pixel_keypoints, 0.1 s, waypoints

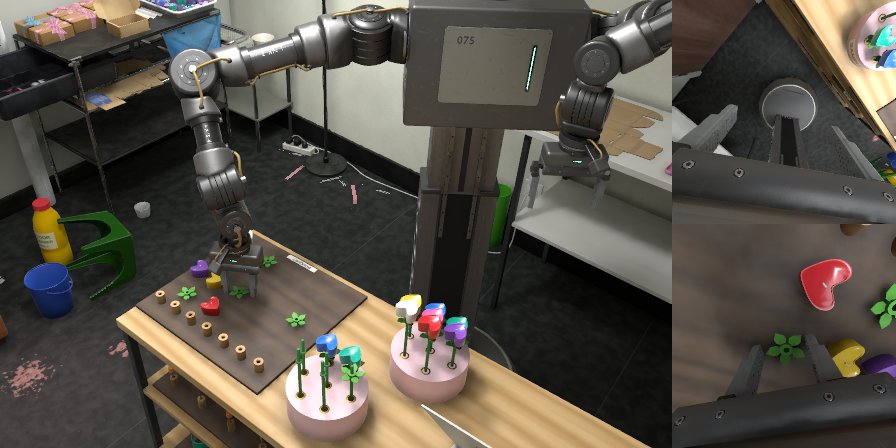R -220 150 1493, -1 80 60, -99 -9 11, 51. L 438 -42 1263, 0 80 60, -100 -5 6, 110. Camera 1043, 0 -80 -60

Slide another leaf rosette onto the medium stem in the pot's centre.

R400536500417598500392594499 L737386500
